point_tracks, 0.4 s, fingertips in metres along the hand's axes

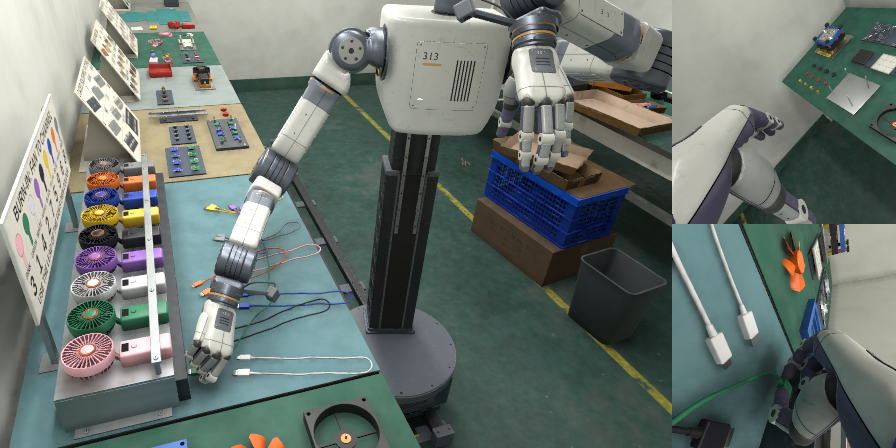R -264 285 971, -58 78 24, 33 49 -81, 4, tips 18 33 106, 18 60 108, 6 45 63, -10 43 56, -22 42 51. L 264 -115 747, -5 84 54, -4 -54 84, 96, tips 15 12 123, 21 -106 124, 4 -106 125, -13 -107 122, -28 -104 102. Base. Camera 791, 5 -84 -54
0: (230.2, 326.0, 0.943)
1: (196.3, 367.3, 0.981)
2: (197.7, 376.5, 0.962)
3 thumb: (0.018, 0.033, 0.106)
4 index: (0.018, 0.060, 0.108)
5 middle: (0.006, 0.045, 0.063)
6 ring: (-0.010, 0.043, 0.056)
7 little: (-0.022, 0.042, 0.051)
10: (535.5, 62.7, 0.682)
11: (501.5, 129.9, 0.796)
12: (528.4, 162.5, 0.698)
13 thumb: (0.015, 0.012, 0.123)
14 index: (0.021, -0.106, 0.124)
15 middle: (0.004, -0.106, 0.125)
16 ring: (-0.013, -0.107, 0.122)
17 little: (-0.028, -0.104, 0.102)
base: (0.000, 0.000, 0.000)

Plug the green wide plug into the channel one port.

0: (232.0, 325.6, 0.944)
1: (198.1, 367.5, 0.980)
2: (199.2, 375.1, 0.964)
3 thumb: (0.020, 0.053, 0.095)
4 index: (0.022, 0.042, 0.096)
6 ring: (-0.010, 0.044, 0.056)
10: (534.4, 62.8, 0.682)
11: (500.7, 130.0, 0.796)
12: (527.4, 162.6, 0.698)
